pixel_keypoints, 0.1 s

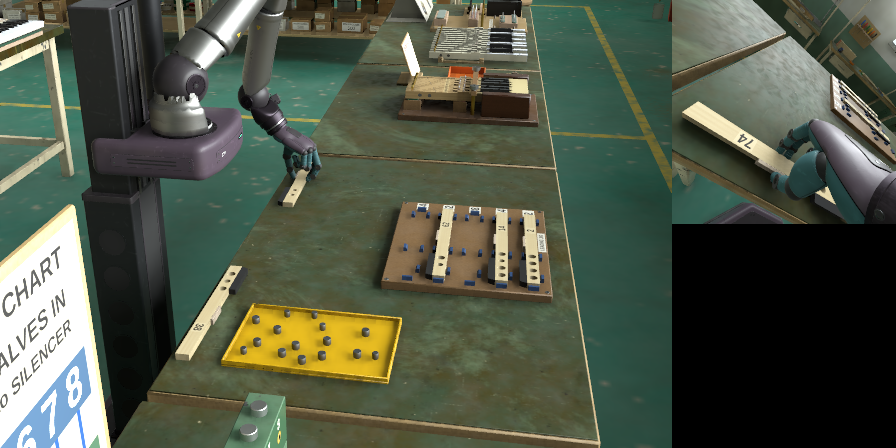R -87 -125 2123, 1 90 43, 98 7 -17, 24, tips 15 25 124, 24 64 126, 6 65 125, -10 40 64, -21 39 58. Base. Camera 1621, 0 -91 -42

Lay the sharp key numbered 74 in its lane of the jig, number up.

R464359500460425499470425500t503523493i498488496m499490496r500500497l501500499
